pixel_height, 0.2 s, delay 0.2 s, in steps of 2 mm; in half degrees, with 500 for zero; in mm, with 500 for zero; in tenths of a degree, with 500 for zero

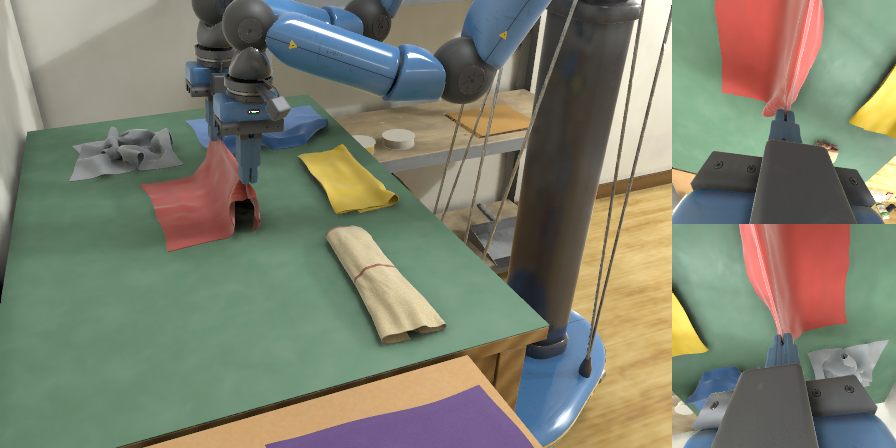R -221 417 1047, -9 99 -4, -91 -10 -40, 3. L -143 417 874, -9 99 -4, 91 10 40, 2. Base. Camera 1312, -1 50 86, 100 2 0

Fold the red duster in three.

R201127453499500501503 L231168454499500501498 B500500500
